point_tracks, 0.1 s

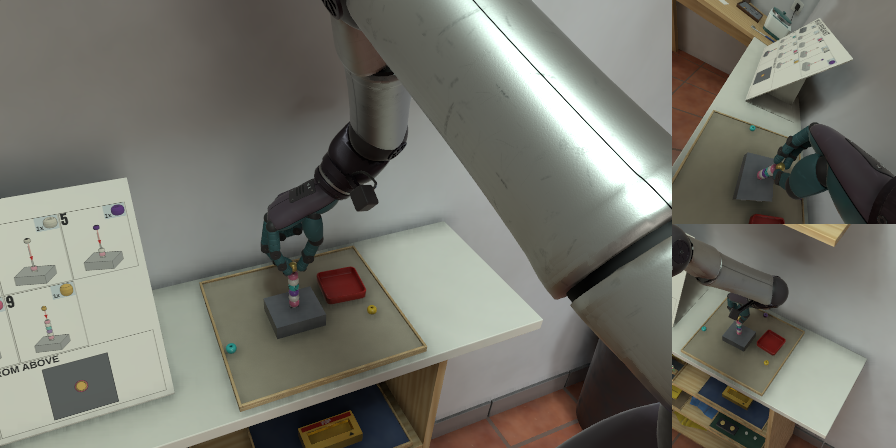R -62 59 804, -3 81 58, -100 2 -7, 5, tips 16 36 124, 24 56 125, 6 57 124, -10 43 56, -22 41 51. Camera 630, 2 -82 -57
0: (291.2, 194.3, 0.734)
1: (301.5, 262.5, 0.805)
2: (284.3, 262.9, 0.803)
3: (0.016, 0.036, 0.124)
4: (0.024, 0.056, 0.125)
5: (0.006, 0.057, 0.124)
6: (-0.010, 0.043, 0.056)
7: (-0.022, 0.041, 0.051)

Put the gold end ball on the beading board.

0: (292.0, 193.5, 0.735)
1: (299.0, 259.6, 0.809)
2: (287.6, 264.5, 0.800)
3: (0.017, 0.046, 0.121)
4: (0.022, 0.051, 0.123)
5: (0.006, 0.053, 0.122)
6: (-0.010, 0.042, 0.057)
7: (-0.021, 0.041, 0.052)
